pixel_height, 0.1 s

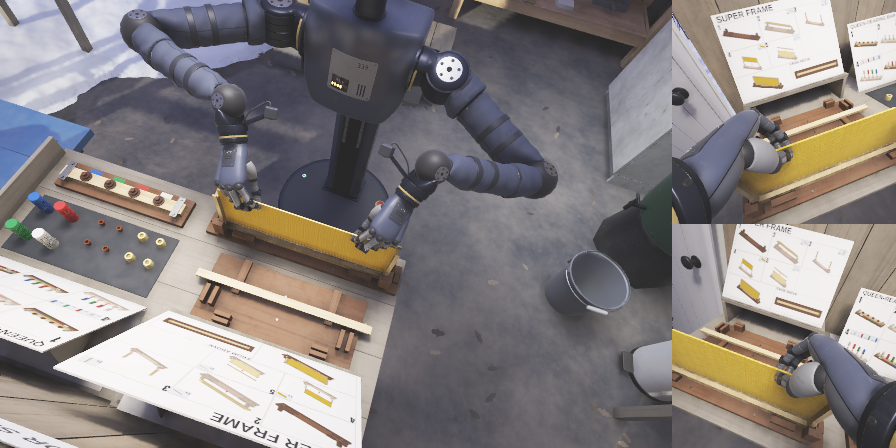R -105 763 451, 39 89 -25, -29 -14 -95, 0, tips 17 44 123, 22 56 124, 5 56 122, -10 40 66, -22 39 60. L 127 765 376, -47 88 2, 29 13 95, 0, tips 16 -43 123, 20 -56 124, 5 -55 122, -10 -40 66, -21 -39 59. Base. Camera 938, 9 88 47, 99 -10 0

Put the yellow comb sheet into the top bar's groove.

R256204159500500500500t502523489i498490496m500490494r500501499l500500500 L356238158500500500500t503477489i499511496m500510494l499500499 B500500500
